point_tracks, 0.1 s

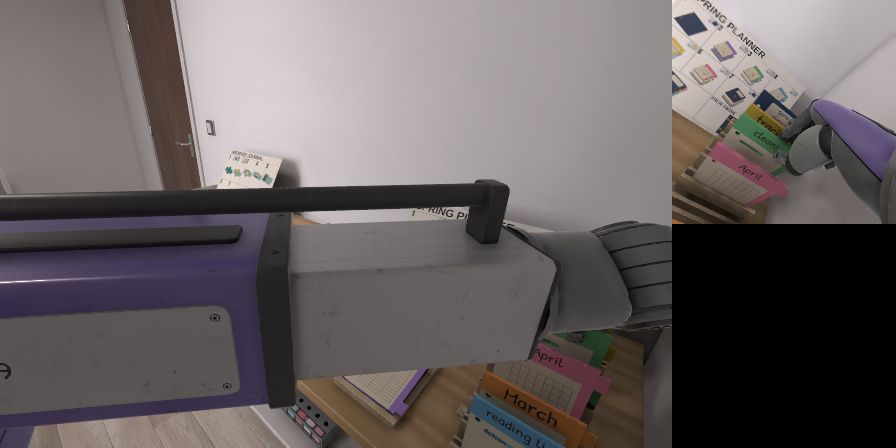R 323 141 415, 18 82 55, 65 -52 55, 1, tips 15 39 122, 23 55 121, 6 55 123, -8 28 67, -17 30 58. Base. Camera 517, 1 -92 -38
0: (600.5, 261.2, 0.349)
1: (572.2, 332.9, 0.410)
2: (575.6, 322.0, 0.421)
3: (0.015, 0.039, 0.122)
4: (0.023, 0.055, 0.121)
5: (0.006, 0.055, 0.123)
6: (-0.008, 0.028, 0.067)
7: (-0.017, 0.030, 0.058)
base: (0.000, 0.000, 0.000)

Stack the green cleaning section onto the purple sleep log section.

0: (617.3, 217.0, 0.335)
1: (584.4, 301.7, 0.390)
2: (587.2, 292.2, 0.402)
3: (0.017, 0.056, 0.115)
4: (0.022, 0.047, 0.118)
5: (0.005, 0.047, 0.118)
6: (-0.008, 0.028, 0.064)
7: (-0.017, 0.031, 0.057)
